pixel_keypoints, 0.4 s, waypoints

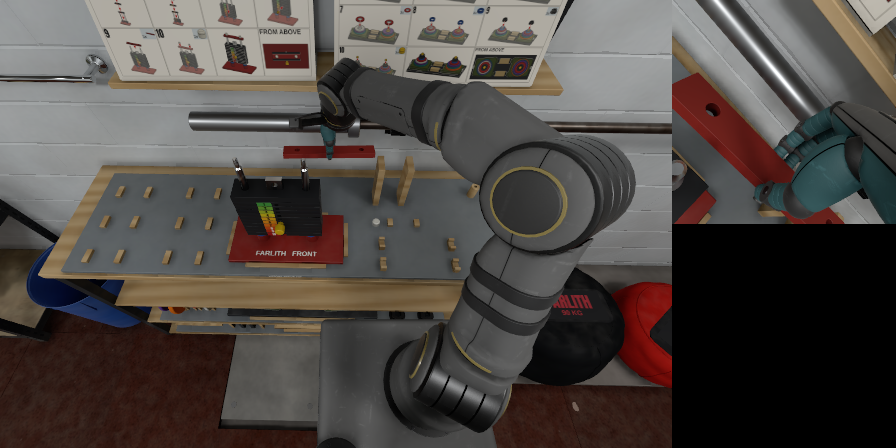R -15 -164 661, -3 64 77, -8 -77 63, 23, tips 13 20 104, 17 56 105, 3 57 105. Base. Head 0 57. Camera 787, 0 -54 -84

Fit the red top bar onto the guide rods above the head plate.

R446281375454375411454361397t505538481i500472488m501485494 B500500500
